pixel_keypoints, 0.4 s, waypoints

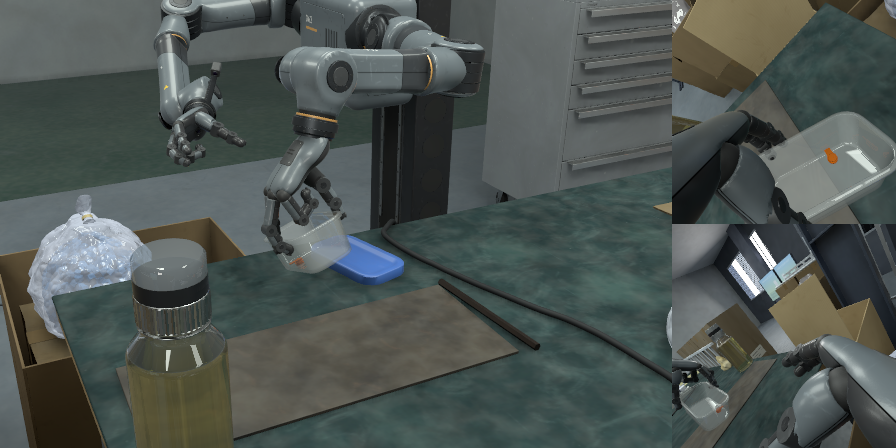R -227 -139 1477, 64 55 -53, -74 26 -62, 96, tips 17 -13 122, 29 106 123, 6 107 125, -13 41 66. L -38 6 1164, 36 85 39, 81 -49 32, 83, tips 17 3 124, 28 -99 125, 6 -93 124, -14 -43 56. Camera 623, 0 -92 -40

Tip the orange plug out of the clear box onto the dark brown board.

R342339500402377500350396500t500499500i500500501m500500500r500500500 L442434460523506423474568438t502473501i499511502m500514499r500500500
